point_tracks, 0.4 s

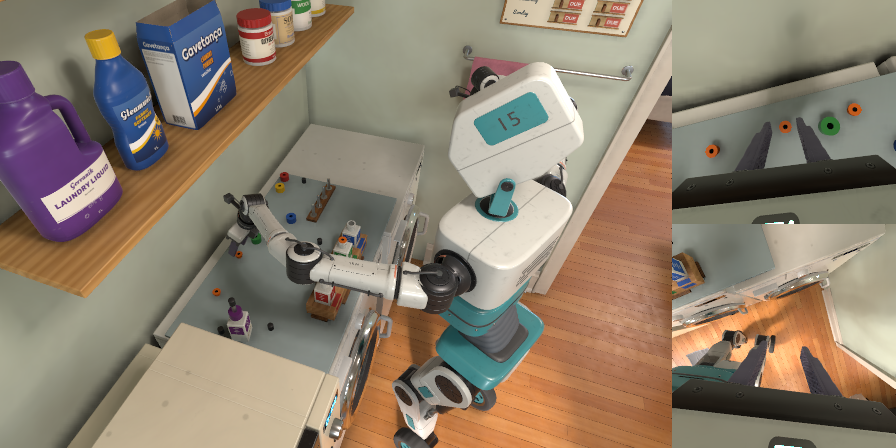R 426 -225 1374, 1 70 71, 75 -48 46, 62. L -332 77 1418, -36 51 78, 44 -64 63, 46. Base. Camera 1121, -1 -71 -71
0: (473.3, 122.0, 1.289)
1: (457.7, 159.3, 1.355)
2: (472.7, 149.1, 1.393)
10: (243.1, 227.8, 1.324)
11: (242.1, 239.3, 1.438)
12: (230.5, 252.5, 1.397)
base: (0.000, 0.000, 0.000)

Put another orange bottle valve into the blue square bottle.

0: (473.3, 122.0, 1.289)
1: (457.7, 159.3, 1.355)
2: (472.8, 149.2, 1.393)
10: (243.2, 227.7, 1.326)
11: (241.9, 239.1, 1.440)
12: (230.4, 252.4, 1.398)
